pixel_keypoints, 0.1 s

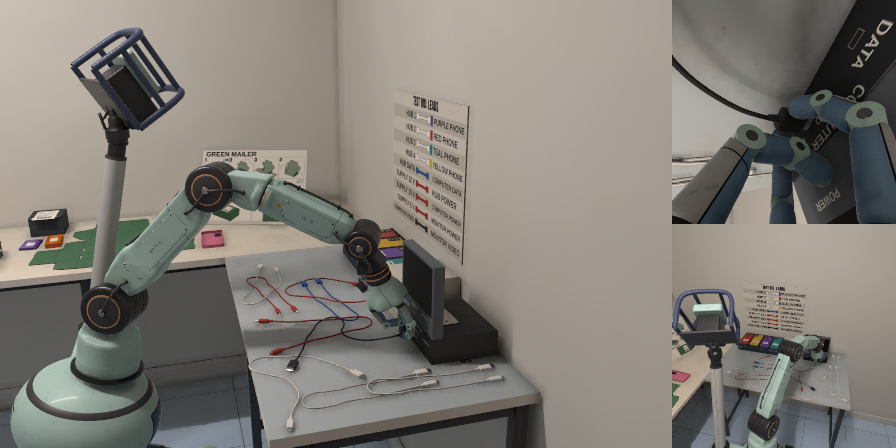R 152 254 1413, 37 87 31, 92 -38 -3, 25, tips 0 28 100, 16 4 140, -16 6 138. Base. Camera 710, -2 -95 -30

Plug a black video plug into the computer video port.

R548597481556668482569660485t500500500i491499496m510498495 B500500500
